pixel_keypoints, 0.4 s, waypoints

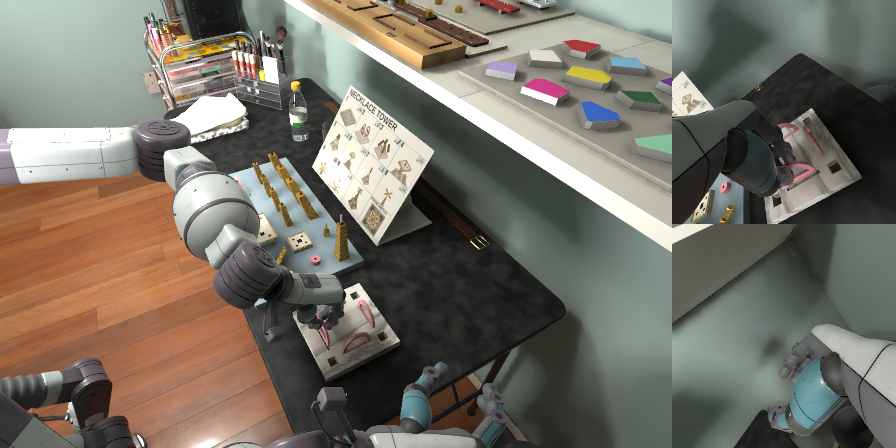R 176 225 545, 51 -35 78, 85 36 -39, 45, tips 21 26 153, 30 91 154, 6 91 154. L -29 202 825, 1 66 75, -88 36 -31, 0, tips 21 -47 153, 34 -67 154, 9 -68 154. Base. Camera 1540, -2 -72 -70

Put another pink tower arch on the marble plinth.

R598845500604724498646757502t500500500i500500500m500500500 L483600508480649507491641509t502485495i498507498m500506498 B500500500
